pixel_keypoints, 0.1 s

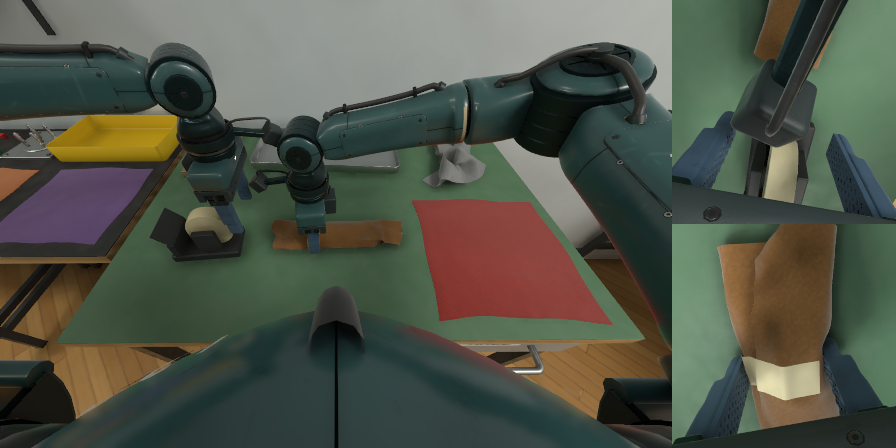R -45 23 497, 0 64 76, -11 -76 64, 55. L -171 -26 429, 0 64 77, 5 77 -64, 71. Base. Head 0 50. Camera 1228, 0 -64 -77

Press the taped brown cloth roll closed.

R472451503478536507476497499 L378389501399506500409451500 B500500500 E501500
